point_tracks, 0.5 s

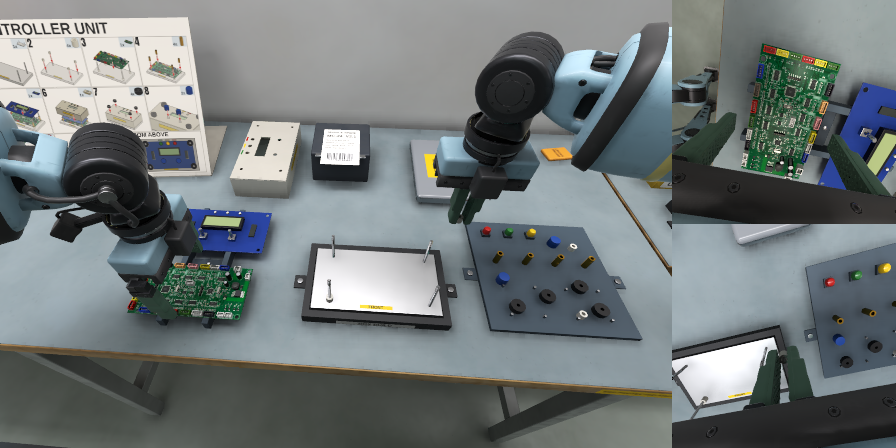R 187 -15 496, 0 64 76, 100 6 -5, 10. L -232 79 495, 0 65 76, 6 -76 65, 104. Base. Head 4 50. Camera 1291, 0 -64 -77
0: (487.9, 148.0, 0.404)
1: (449.7, 212.8, 0.496)
2: (469.9, 213.9, 0.495)
10: (145.7, 223.5, 0.404)
11: (194.3, 242.6, 0.535)
12: (164.2, 314.3, 0.454)
base: (0.000, 0.000, 0.000)
head: (0.071, 0.871)

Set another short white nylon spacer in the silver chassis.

0: (393.2, 145.8, 0.394)
1: (375.4, 212.5, 0.486)
2: (389.0, 213.3, 0.485)
10: (145.7, 223.8, 0.404)
11: (194.3, 242.8, 0.535)
12: (164.2, 314.5, 0.455)
